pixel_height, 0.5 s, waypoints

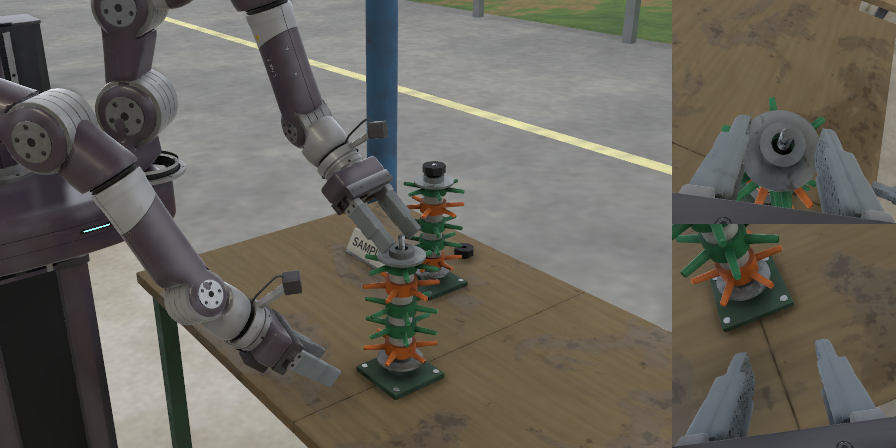R -37 645 965, 69 66 28, 37 1 -93, 50. L 78 491 1068, 59 63 -51, -66 0 -76, 52. Base. Camera 731, -1 40 91, 100 2 0

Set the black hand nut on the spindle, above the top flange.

R319363087 L378181267497513495503 B500500500
